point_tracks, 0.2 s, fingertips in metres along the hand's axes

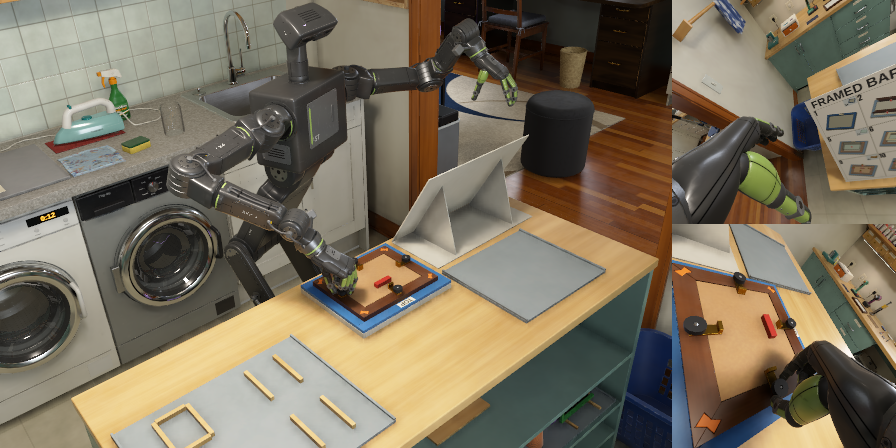R 13 169 1693, 4 86 50, 98 5 -17, 12, tips 15 29 123, 16 67 125, 7 45 63, -10 42 56, -22 42 51. L 486 -386 2053, 5 86 50, -85 -22 48, 96, tips 15 12 123, 21 -106 124, 4 -106 125, -13 -107 122, -28 -104 102. Base. Camera 1061, -6 -86 -50
0: (338.3, 249.4, 1.633)
1: (334.1, 288.6, 1.696)
2: (346.3, 289.4, 1.690)
3 thumb: (0.015, 0.029, 0.123)
4 index: (0.016, 0.067, 0.125)
5 middle: (0.007, 0.045, 0.063)
6 ring: (-0.010, 0.042, 0.056)
7 little: (-0.022, 0.042, 0.051)
10: (494.1, 60.4, 1.993)
11: (473.7, 96.0, 2.081)
12: (509.7, 101.1, 2.026)
13 thumb: (0.015, 0.012, 0.123)
14 index: (0.021, -0.106, 0.124)
15 middle: (0.004, -0.106, 0.125)
16 ring: (-0.013, -0.107, 0.122)
17 little: (-0.028, -0.104, 0.102)
base: (0.000, 0.000, 0.000)

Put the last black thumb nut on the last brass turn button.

0: (338.2, 249.1, 1.634)
1: (334.6, 289.2, 1.694)
2: (346.5, 288.2, 1.695)
3 thumb: (0.015, 0.031, 0.124)
4 index: (0.016, 0.066, 0.125)
6 ring: (-0.010, 0.042, 0.057)
7 little: (-0.021, 0.041, 0.052)
10: (494.0, 60.4, 1.993)
11: (473.7, 96.0, 2.081)
12: (509.7, 101.0, 2.026)
